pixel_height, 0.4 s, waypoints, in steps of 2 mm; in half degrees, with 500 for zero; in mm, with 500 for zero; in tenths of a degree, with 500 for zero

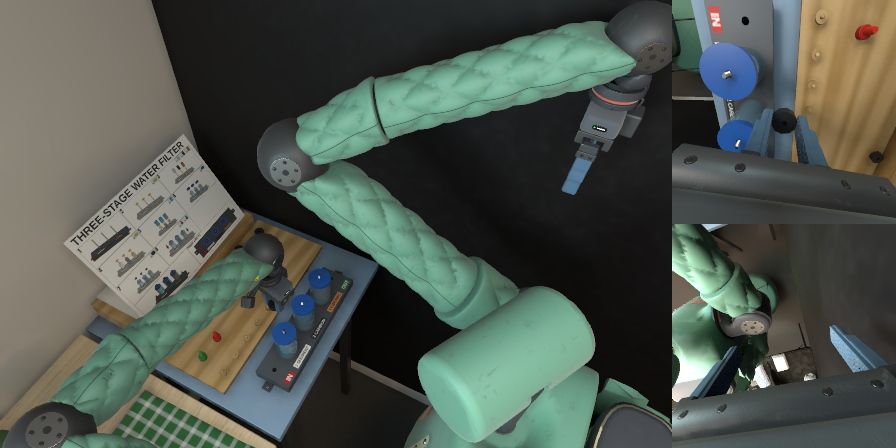R 377 536 568, 0 100 0, 51 0 86, 110. L -173 1049 621, -1 100 0, -77 -1 63, 29. Base. Camera 2059, -1 77 64, 100 2 0

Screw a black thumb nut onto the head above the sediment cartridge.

R580161762500500500500 L280320518500467499495 B500500500
